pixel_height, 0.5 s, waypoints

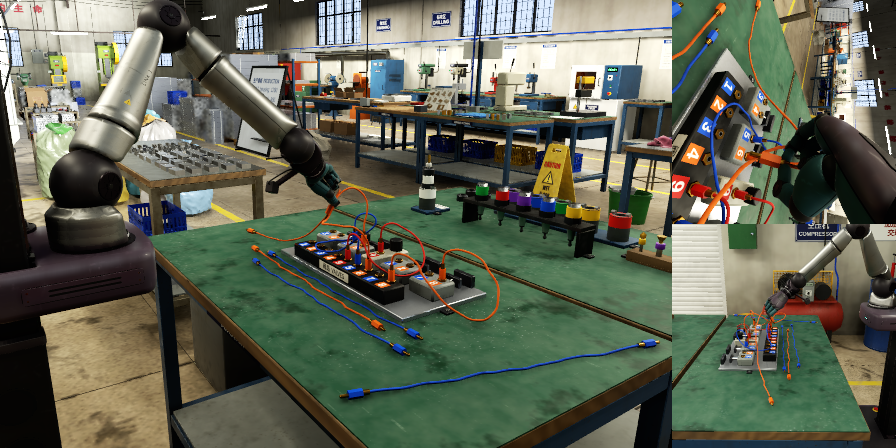R 2 331 1334, 62 77 17, -27 0 96, 0, tips 17 38 105, 19 54 108, 7 45 63, -10 43 56, -22 42 51. Base. Camera 510, 0 27 96, 100 0 0

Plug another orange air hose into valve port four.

R305208181508500472500t504523483i506476481m500499500r500500500l501499501 B500500500
